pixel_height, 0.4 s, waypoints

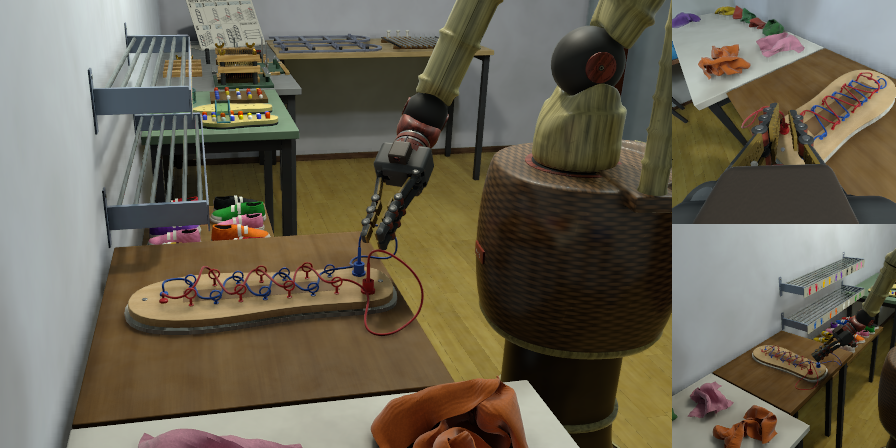R 69 439 1076, -35 53 -77, -91 0 42, 15. Camera 556, 0 37 93, 100 -1 0

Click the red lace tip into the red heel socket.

R366199174528500486500
